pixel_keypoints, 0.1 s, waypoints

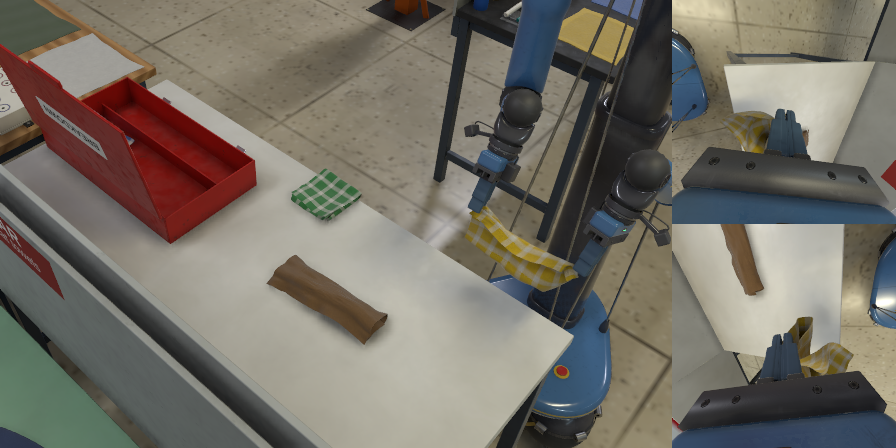R 298 -40 1497, -32 85 41, 59 -16 79, 2. L 482 85 1383, -37 82 44, -68 9 -72, 2. Base. Camera 1305, 3 -69 -72

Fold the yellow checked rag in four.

R650426502627500509630497505 L761521503730594509734592506 B500500500
